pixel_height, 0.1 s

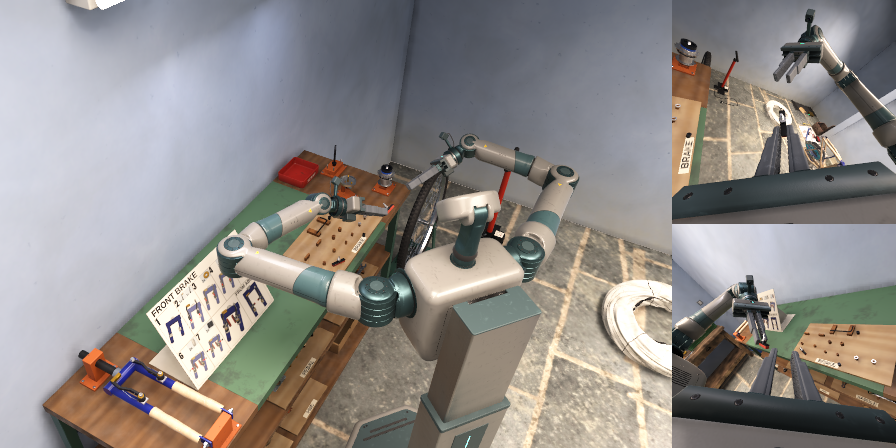R 344 1260 1667, -80 42 -42, -8 63 78, 25. L 237 1287 1544, 86 37 35, 50 -72 -48, 11. Base. Camera 1568, 4 66 75, 100 -6 0

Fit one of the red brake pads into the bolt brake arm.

R410189307480472509500 L389211290498510490496 B500500500
